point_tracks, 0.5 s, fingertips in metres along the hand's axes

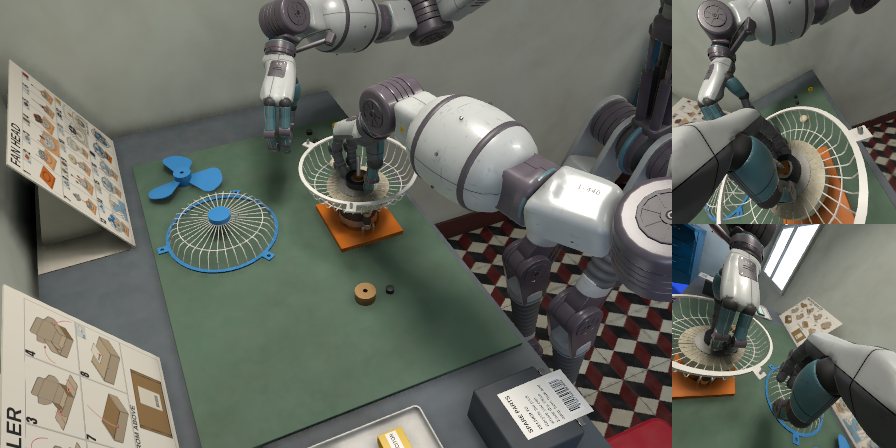R -108 -177 1205, 0 86 52, -19 51 -84, 28, tips 21 34 153, 33 82 154, 9 83 154. L 43 -99 1152, 1 74 67, 59 54 -60, 41, tips 21 -24 153, 34 -86 155, 9 -86 154. Base. Camera 844, -2 -73 -68
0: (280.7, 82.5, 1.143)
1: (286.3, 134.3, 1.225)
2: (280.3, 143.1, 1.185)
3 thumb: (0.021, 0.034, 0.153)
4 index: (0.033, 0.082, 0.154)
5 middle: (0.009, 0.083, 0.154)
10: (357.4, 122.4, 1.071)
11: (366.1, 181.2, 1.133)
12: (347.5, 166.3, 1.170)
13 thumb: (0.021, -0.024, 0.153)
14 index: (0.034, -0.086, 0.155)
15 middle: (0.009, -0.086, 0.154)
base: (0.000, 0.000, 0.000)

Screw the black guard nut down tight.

0: (280.6, 82.2, 1.143)
1: (286.2, 134.0, 1.225)
2: (280.1, 142.9, 1.184)
3 thumb: (0.022, 0.035, 0.153)
10: (357.1, 123.4, 1.070)
11: (355.1, 181.4, 1.136)
12: (358.4, 167.1, 1.169)
13 thumb: (0.022, -0.042, 0.149)
14 index: (0.032, -0.075, 0.153)
15 middle: (0.009, -0.078, 0.152)
